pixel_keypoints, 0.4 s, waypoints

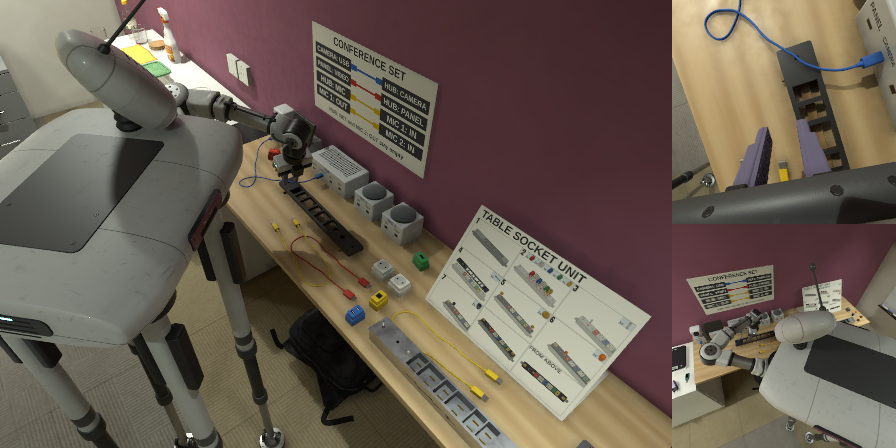R -146 -141 1464, -17 48 86, 87 -34 36, 28. Base. Camera 1007, 0 -73 -68

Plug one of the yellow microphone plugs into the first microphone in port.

R457398500447436500460429500 B477491500
